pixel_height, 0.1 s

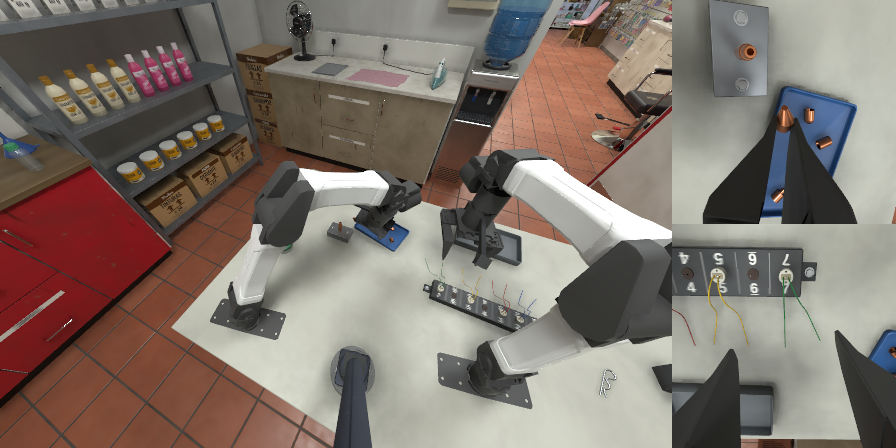R 312 489 301, -1 100 -2, -97 0 22, 75. L 70 551 490, -10 90 42, 54 -31 78, 12. Camera 642, 0 76 65, 100 0 0

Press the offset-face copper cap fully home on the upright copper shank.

R460258153500500500500 L353218094509505512490
